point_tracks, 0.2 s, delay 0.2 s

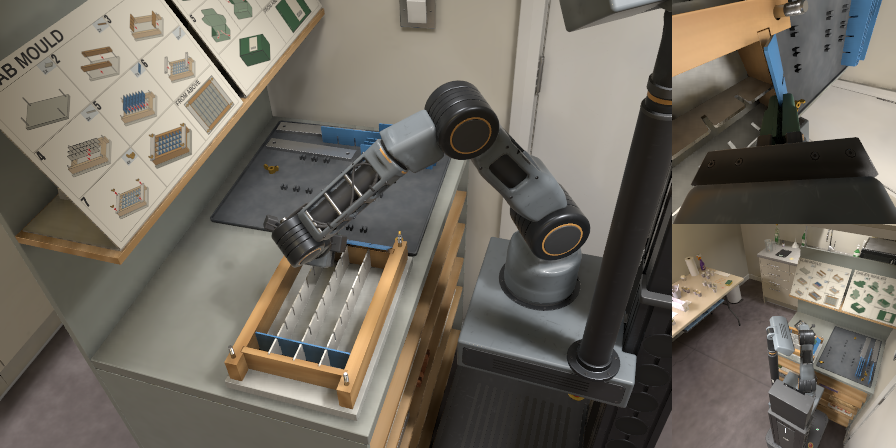R -7 33 1276, 31 2 95, 15 -99 -2, 3. Base. Camera 968, -10 -74 -67
0: (310.8, 239.4, 1.161)
1: (330.7, 245.0, 1.276)
2: (332.4, 233.7, 1.275)
base: (0.000, 0.000, 0.000)

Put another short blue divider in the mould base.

0: (311.2, 231.7, 1.158)
1: (331.2, 238.1, 1.273)
2: (332.7, 228.3, 1.272)
